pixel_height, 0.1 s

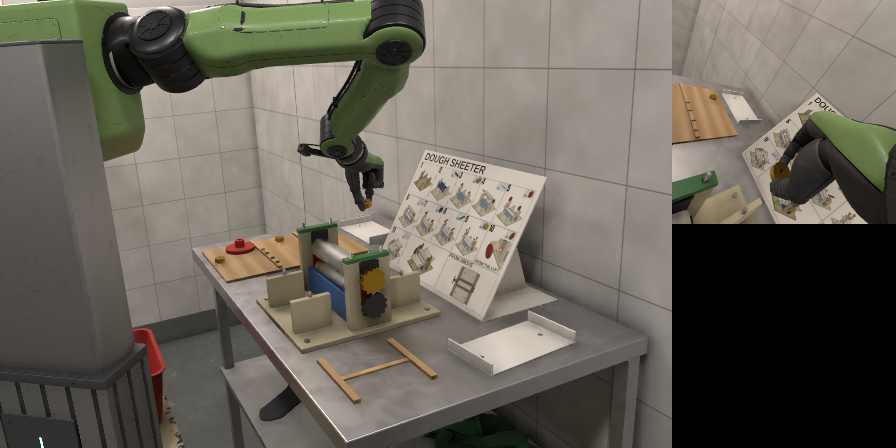R 43 329 1279, 8 98 20, 46 -22 86, 10, tips 15 29 124, 16 63 125, 6 45 63, -10 43 55. Base. Camera 533, -2 28 96, 100 6 0

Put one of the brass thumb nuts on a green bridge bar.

R351199207491490502490t502513497i502488496m500500500r500500500 B500500500
